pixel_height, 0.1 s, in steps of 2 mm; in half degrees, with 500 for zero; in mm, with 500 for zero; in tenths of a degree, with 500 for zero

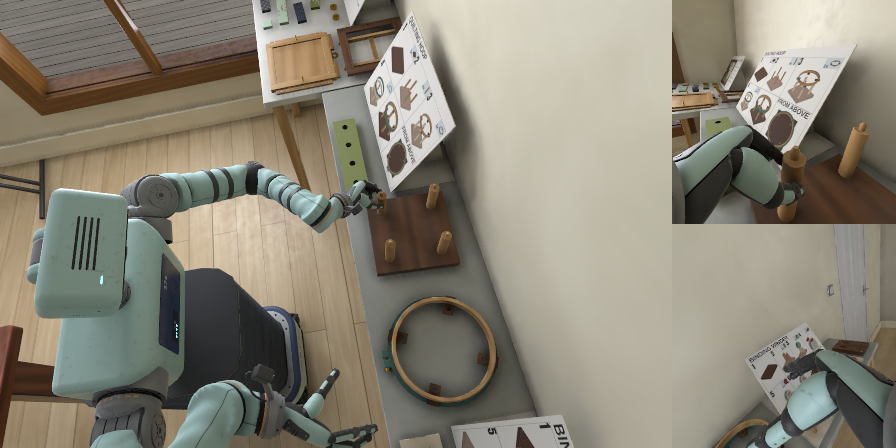R -47 698 18, 71 49 51, 57 3 -82, 81, tips 13 -10 103, 18 89 104, 3 90 105. L 20 954 519, 76 65 -5, -7 0 -100, 11, tips 12 -21 104, 13 -53 105, 5 -38 53. Base. Camera 1874, -9 90 43, 99 10 0

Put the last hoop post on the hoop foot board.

R351401588 L380198460500500500501t500502500i500499500m500500500 B500500500
